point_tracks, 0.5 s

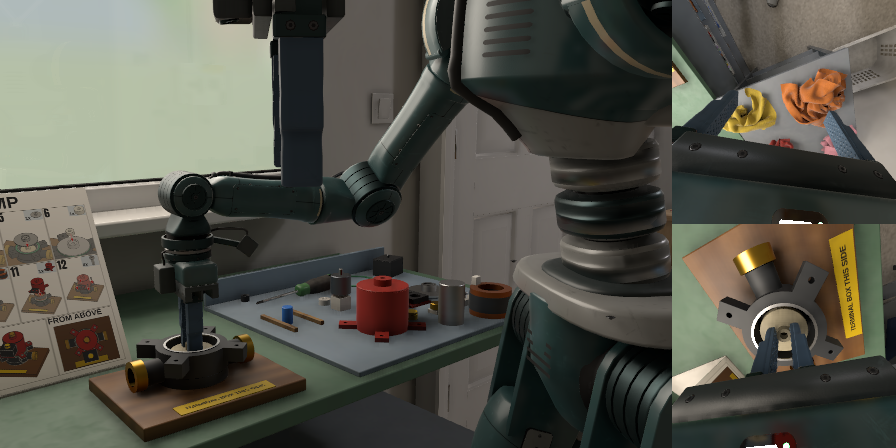R -204 165 939, 0 99 17, 50 15 -86, 17. L -25 -41 399, 0 99 17, 12 17 -98, 110. Base. Camera 393, 0 -99 -17
0: (187.4, 256.7, 0.918)
1: (186.8, 335.7, 0.955)
2: (194.8, 343.5, 0.923)
10: (291.0, -56.7, 0.378)
11: (301.4, 163.3, 0.335)
12: (287.8, 148.0, 0.463)
base: (0.000, 0.000, 0.000)

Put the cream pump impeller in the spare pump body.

0: (187.2, 256.7, 0.918)
1: (184.4, 333.4, 0.964)
2: (197.4, 346.0, 0.913)
10: (289.9, -56.1, 0.379)
11: (300.3, 163.7, 0.336)
12: (287.0, 148.4, 0.463)
